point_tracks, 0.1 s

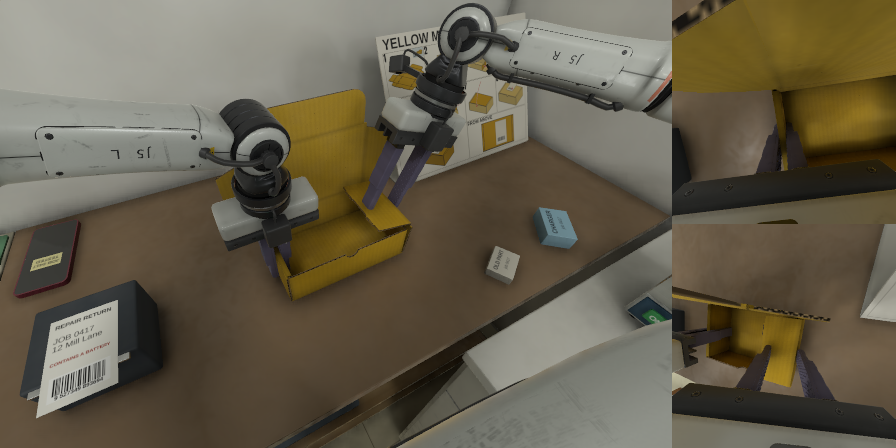R 82 -43 528, -31 73 61, 83 -9 55, 47. L -97 72 512, -4 62 78, 89 -33 32, 9. Base. Camera 440, 0 -69 -73
0: (414.0, 136.5, 0.455)
1: (366.8, 199.3, 0.509)
2: (395.6, 197.4, 0.546)
10: (269.2, 221.1, 0.418)
11: (286.1, 261.9, 0.517)
12: (270.0, 268.3, 0.508)
base: (0.000, 0.000, 0.000)

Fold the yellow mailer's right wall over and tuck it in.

0: (402.2, 148.4, 0.454)
1: (361.7, 209.5, 0.521)
2: (391.9, 202.8, 0.553)
10: (269.9, 222.5, 0.422)
11: (286.2, 263.6, 0.519)
12: (271.5, 269.4, 0.511)
